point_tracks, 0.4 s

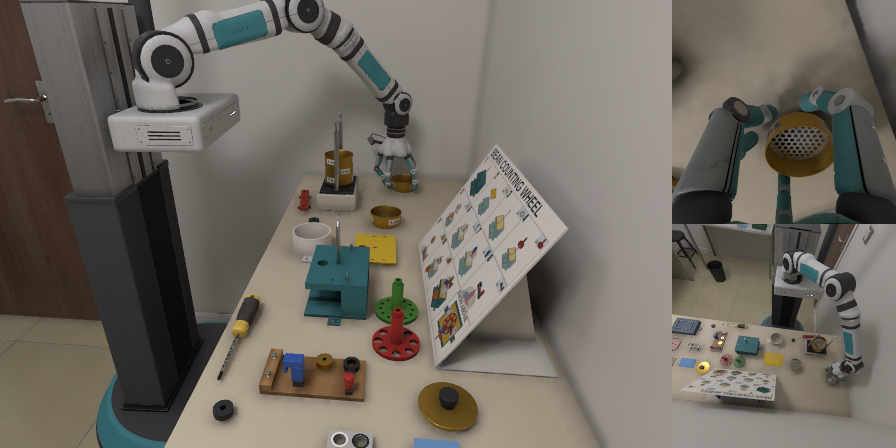R 191 -144 1436, 1 90 44, 99 4 -10, 110, tips 0 -26 147, 39 -13 146, 48 66 147, -48 66 146, -38 -12 146. Base. Camera 525, -1 -90 -44
0: (394.4, 144.0, 1.384)
1: (372.9, 178.9, 1.443)
2: (412.6, 180.0, 1.429)
3: (0.000, -0.026, 0.147)
4: (0.039, -0.013, 0.146)
5: (0.048, 0.066, 0.147)
6: (-0.048, 0.066, 0.146)
7: (-0.038, -0.012, 0.146)
base: (0.000, 0.000, 0.000)

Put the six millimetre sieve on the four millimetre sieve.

0: (394.4, 143.9, 1.384)
1: (376.0, 179.0, 1.442)
2: (409.5, 179.8, 1.430)
3: (0.000, -0.014, 0.147)
4: (0.027, -0.009, 0.147)
5: (0.043, 0.059, 0.147)
6: (-0.041, 0.057, 0.147)
7: (-0.027, -0.009, 0.147)
